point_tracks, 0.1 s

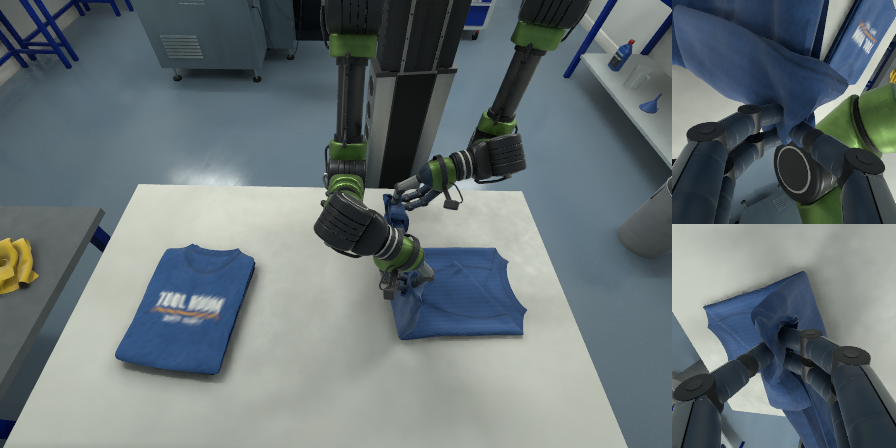R 146 120 661, 31 56 77, -93 1 36, 2, tips 0 -15 144, 12 3 146, -12 4 147. L 149 -52 758, -61 45 65, -78 -18 -60, 0, tips 0 10 144, 12 -8 145, -12 -5 146. Base. Camera 1677, 0 -58 -81
0: (396.6, 252.5, 0.569)
1: (411.4, 281.6, 0.657)
2: (400.5, 281.0, 0.665)
3: (0.000, -0.015, 0.144)
4: (0.012, 0.003, 0.146)
5: (-0.012, 0.004, 0.147)
10: (440.6, 172.7, 0.679)
11: (395.6, 199.7, 0.752)
12: (401.2, 201.6, 0.764)
13: (0.000, 0.010, 0.144)
14: (0.012, -0.008, 0.145)
15: (-0.012, -0.005, 0.146)
base: (0.000, 0.000, 0.000)

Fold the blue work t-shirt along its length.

0: (395.3, 251.8, 0.567)
1: (409.9, 281.0, 0.655)
2: (400.0, 280.5, 0.662)
3: (0.000, 0.001, 0.137)
4: (0.012, -0.011, 0.139)
5: (-0.012, -0.011, 0.139)
10: (439.3, 168.7, 0.670)
11: (393.8, 196.4, 0.742)
12: (399.4, 198.4, 0.754)
13: (0.000, -0.006, 0.136)
14: (0.012, 0.004, 0.140)
15: (-0.012, 0.009, 0.140)
